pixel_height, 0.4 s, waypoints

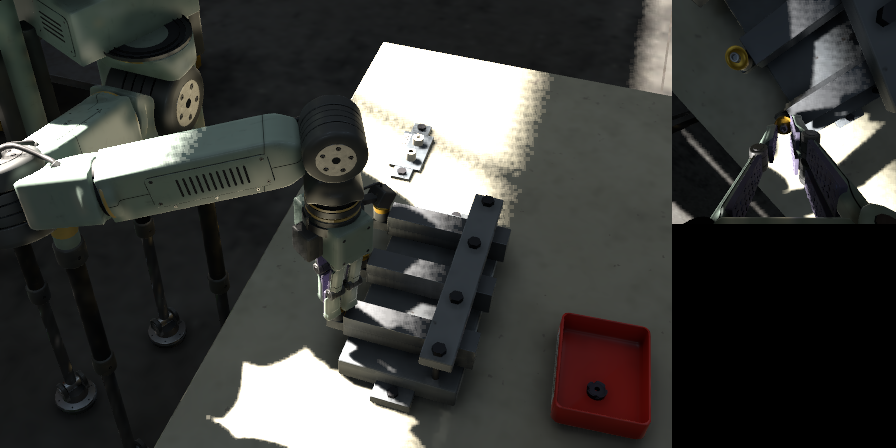R -4 805 700, 0 100 0, 61 0 -79, 16. Base. Camera 895, 0 70 72, 100 0 0

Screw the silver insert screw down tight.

R337295089500389500500 B499500500
